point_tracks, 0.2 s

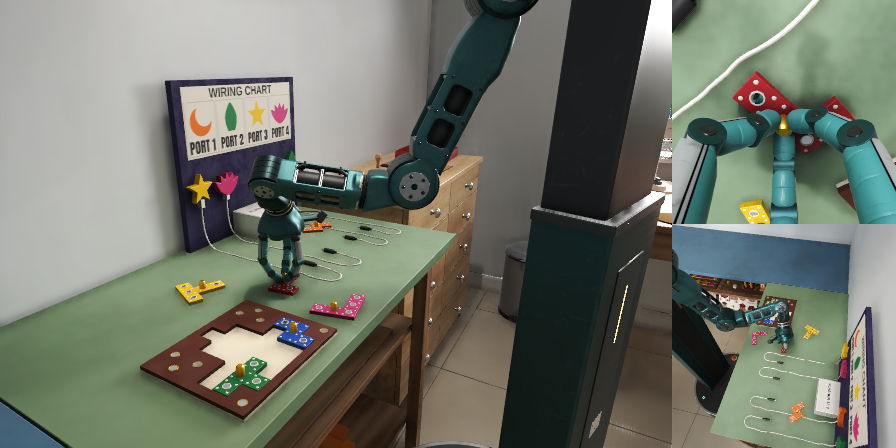R -113 108 976, 1 95 32, -14 32 -94, 6, tips 0 -12 152, 10 6 152, -9 5 152. Base. Camera 444, 0 -95 -33
0: (280.2, 220.5, 0.937)
1: (284.3, 270.5, 0.988)
2: (281.2, 275.6, 0.964)
3: (0.000, -0.012, 0.152)
4: (0.010, 0.006, 0.152)
5: (-0.009, 0.005, 0.152)
base: (0.000, 0.000, 0.000)

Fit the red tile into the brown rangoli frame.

0: (279.8, 214.6, 0.932)
1: (285.3, 262.9, 0.995)
2: (279.0, 272.7, 0.947)
3: (0.000, 0.016, 0.132)
4: (-0.024, -0.014, 0.121)
5: (0.025, -0.015, 0.121)
